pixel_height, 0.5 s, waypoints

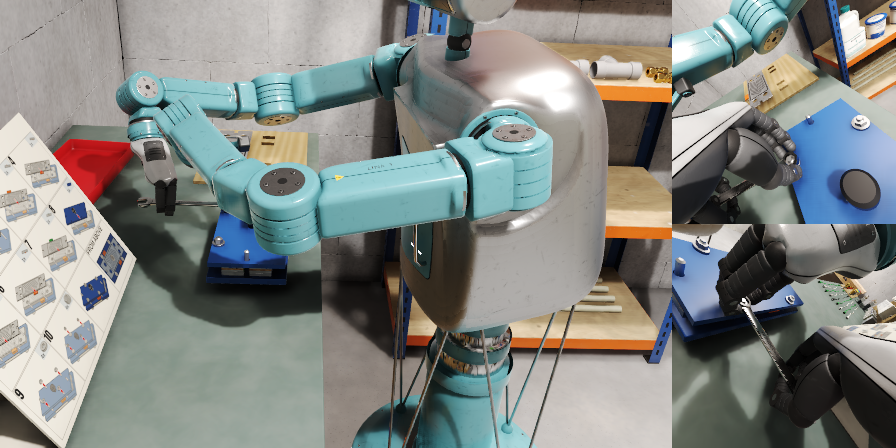R -281 595 1079, 1 100 0, 37 0 -93, 0, tips 18 39 106, 19 51 108, 7 44 68. L -171 564 1081, 20 98 2, 8 0 -100, 18, tips 15 -30 125, 24 -63 125, 6 -63 126. Base. Camera 635, 2 49 87, 100 -5 0

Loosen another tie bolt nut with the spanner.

R166213041500500500501t500502499i500498499m500500500 L226200072500500500498t501496499i500500500m500501500 B500500500
